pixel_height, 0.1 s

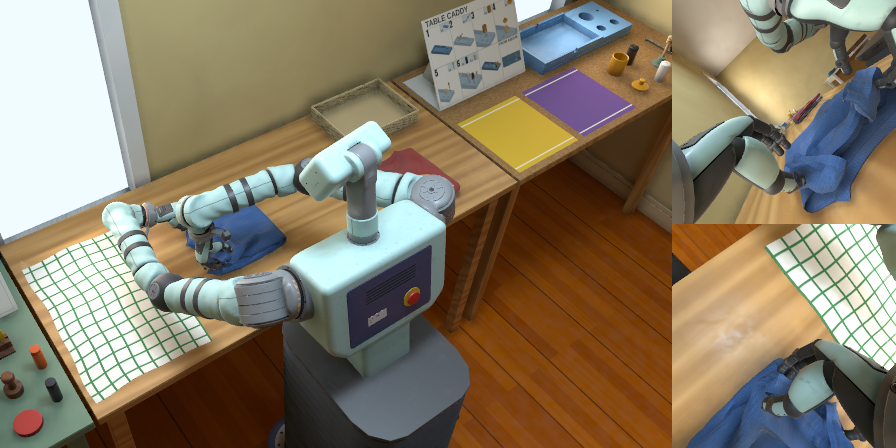R -209 1435 1201, 57 71 43, -56 71 -42, 36, tips 12 15 105, 17 63 105, 3 63 105. L -302 1438 1323, 53 80 27, -72 60 -36, 35, tips 12 -16 104, 18 -63 105, 3 -63 105. Base. Camera 1491, 4 73 68, 100 -6 0

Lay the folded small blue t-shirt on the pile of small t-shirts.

R222256058500500500499t500499500i500500500m500500500 L192221054500500500501t500500500i500500500m500500500 B500500500
